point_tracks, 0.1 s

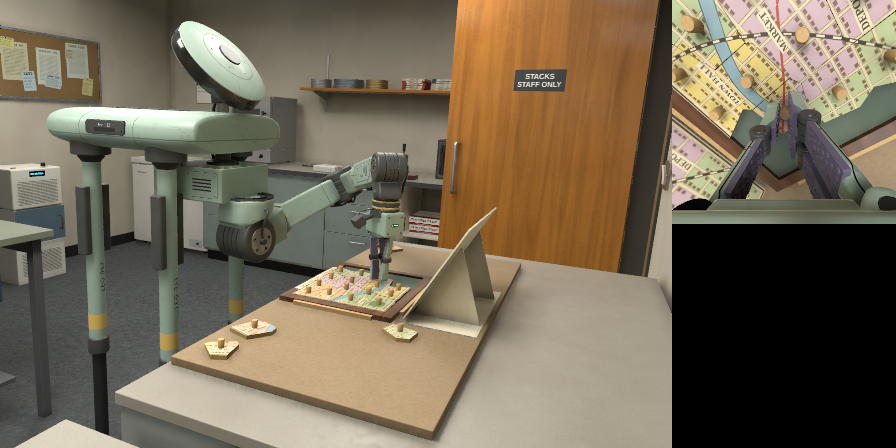R 106 113 1260, -5 98 20, -46 -20 86, 8. Base. Camera 403, 4 -98 -20
0: (383.8, 221.2, 1.236)
1: (383.8, 273.2, 1.248)
2: (377.3, 269.9, 1.272)
base: (0.000, 0.000, 0.000)

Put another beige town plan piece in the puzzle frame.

0: (383.8, 221.7, 1.236)
1: (385.0, 274.3, 1.243)
2: (376.1, 269.7, 1.277)
